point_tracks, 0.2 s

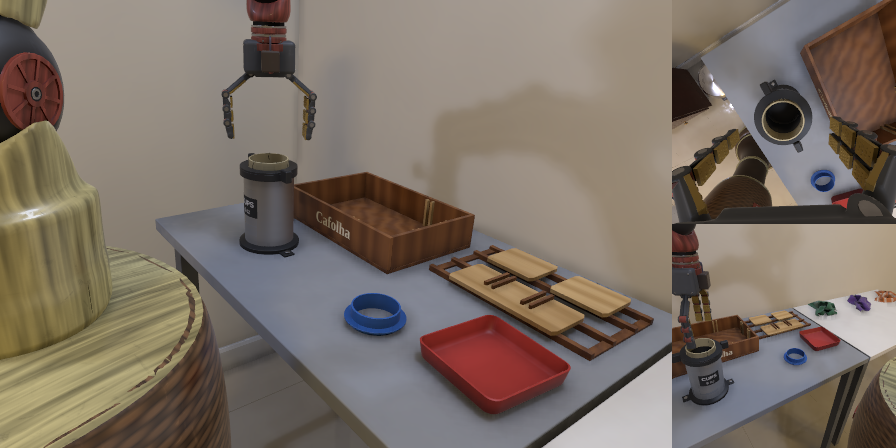R -129 -166 995, -4 93 37, 98 -3 19, 132. Camera 448, 4 -93 -38
0: (268.1, 73.0, 0.950)
1: (228.4, 137.1, 0.980)
2: (307.4, 137.2, 1.009)

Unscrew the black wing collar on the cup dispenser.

0: (267.6, 95.4, 0.966)
1: (239.0, 157.8, 1.000)
2: (296.3, 157.4, 1.021)
